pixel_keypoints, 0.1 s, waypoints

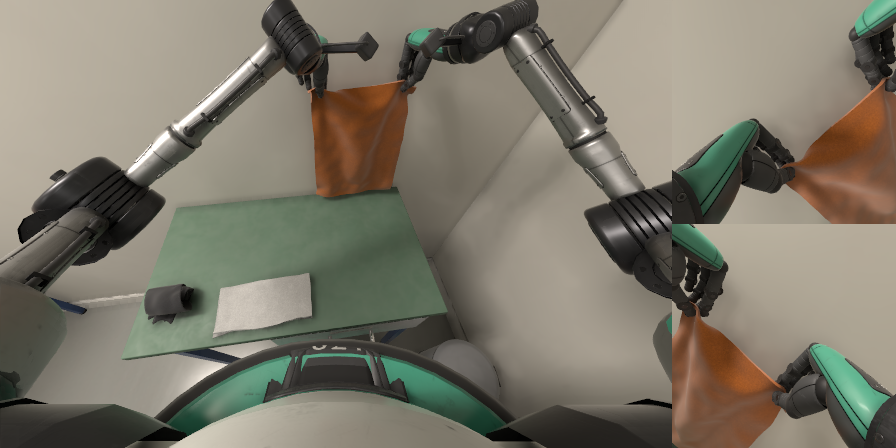R 155 -333 522, -18 22 96, -38 -92 14, 0, tips 15 33 125, 21 47 125, 5 47 125, -13 47 122, -27 49 110. L -34 -311 507, 2 19 98, -4 98 -19, 1, tips 14 -34 125, 21 -50 125, 5 -50 126, -13 -47 121, -28 -49 110. Base. Head 0 53. Camera 1419, 0 -59 -81

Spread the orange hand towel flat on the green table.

R595204500t501516495i499493497m500496498l500500500 L478214500484299502484290499t502482494i499510496m500505497r500500500l500499500 B500500500 E502496
